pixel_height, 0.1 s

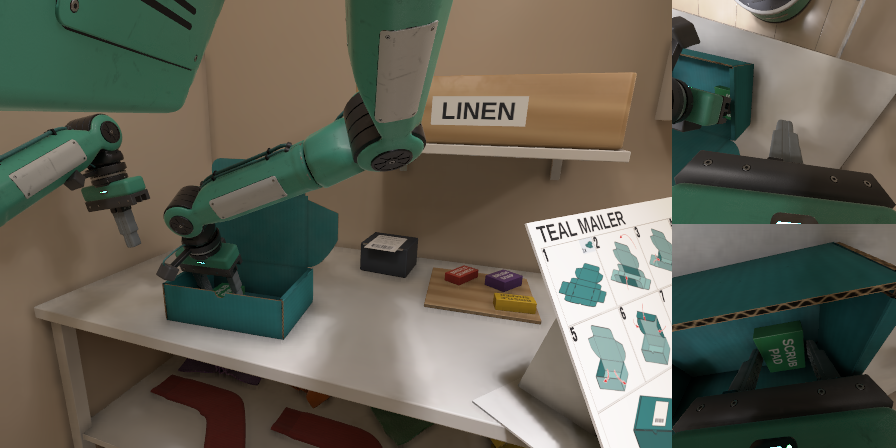R -231 355 767, 11 91 39, -96 0 28, 61. L -402 245 762, 22 98 3, -94 20 26, 0. Base. Camera 377, 0 26 97, 100 -2 0

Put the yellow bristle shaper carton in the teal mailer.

R221287030500500500500 L132239132500500500502 B500500500
